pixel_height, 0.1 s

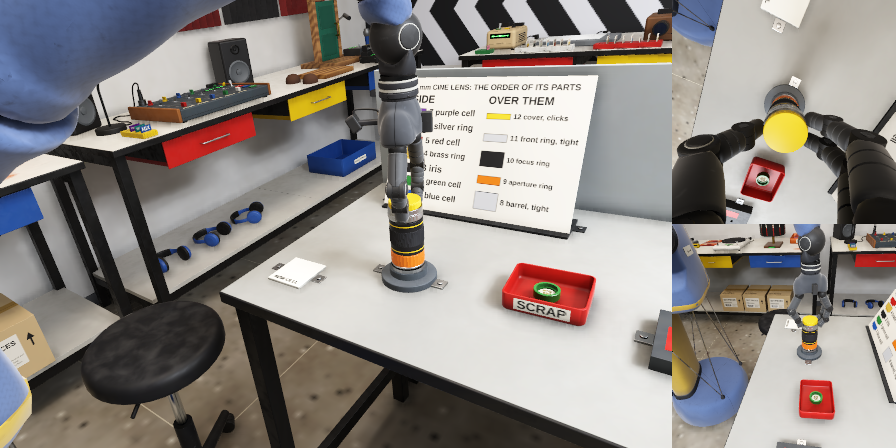R 79 320 730, 0 100 0, 27 0 96, 49, tips 0 -36 176, 15 35 178, -15 35 178. Camera 468, -5 43 90, 99 12 0

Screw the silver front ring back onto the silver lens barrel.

R404201150500505500485t500520494i500483496m500484495
